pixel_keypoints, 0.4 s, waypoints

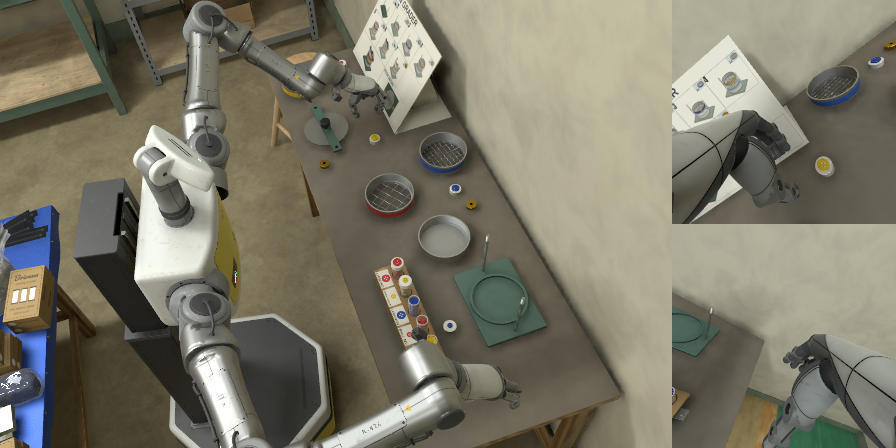R 276 334 1321, 10 57 81, 99 -14 -2, 104, tips 9 -10 133, 25 112 135, 7 113 135, -11 113 131. L 97 -344 2078, 10 58 81, -95 30 -9, 48, tips 13 -19 134, 25 -83 136, 6 -83 135, -11 -43 71. Base. Camera 1597, -10 -57 -81

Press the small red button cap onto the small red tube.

R644718500608761500671748500 L514241546508289544525281544t500501500i500500500m500500500r500500499 B500500500
